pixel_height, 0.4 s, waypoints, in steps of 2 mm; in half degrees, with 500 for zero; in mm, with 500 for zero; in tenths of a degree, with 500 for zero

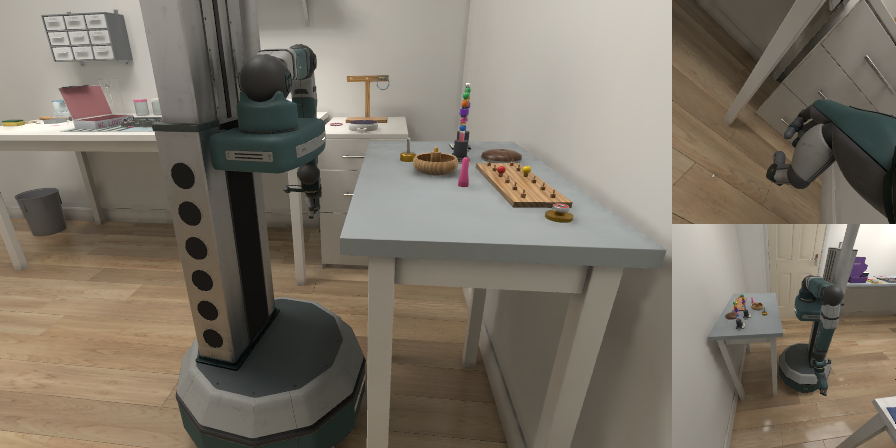R -101 566 1411, 0 100 0, 15 0 99, 14, tips 17 27 106, 17 67 107, 6 44 74. Base. Camera 1033, -1 39 92, 100 3 0

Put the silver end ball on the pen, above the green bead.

R314240181500500500501t500499501i500500500m500500500 B500500500
